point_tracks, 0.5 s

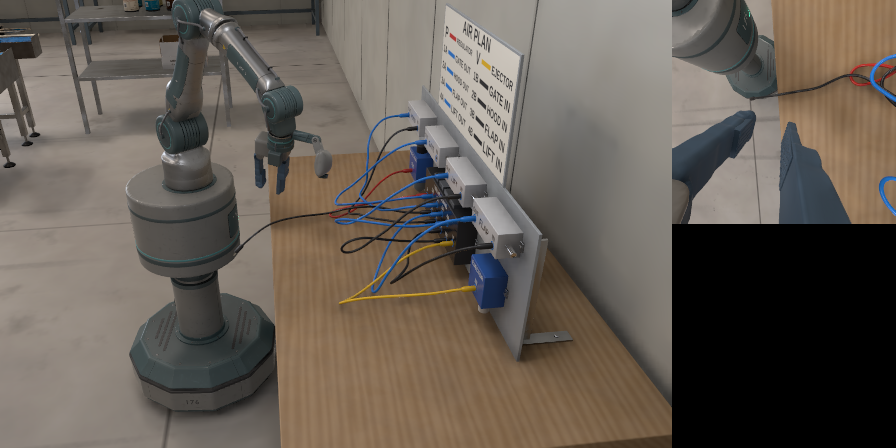R -151 -96 1596, -10 74 67, 96 25 -13, 36. Base. Camera 1663, -1 -87 -50
0: (278.9, 148.3, 1.517)
1: (266.7, 183.4, 1.600)
2: (287.1, 188.7, 1.593)
base: (0.000, 0.000, 0.000)

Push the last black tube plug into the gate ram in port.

0: (221.8, 185.9, 1.559)
1: (234.8, 204.7, 1.673)
2: (245.3, 216.7, 1.642)
